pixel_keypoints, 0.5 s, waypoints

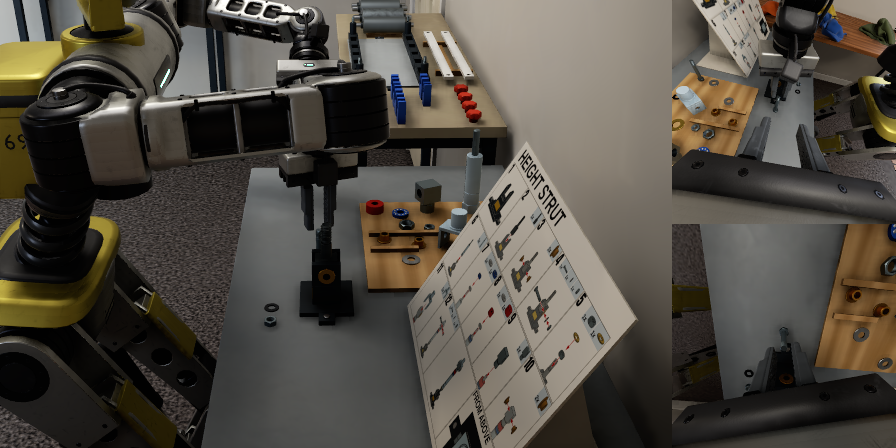R -27 -7 1264, 0 89 46, 94 -16 30, 22. L -45 -166 1356, 2 89 -46, -100 1 -2, 37. Base. Camera 669, 0 -89 -46

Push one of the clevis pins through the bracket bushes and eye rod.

R481422516469527516494522514 L472266500
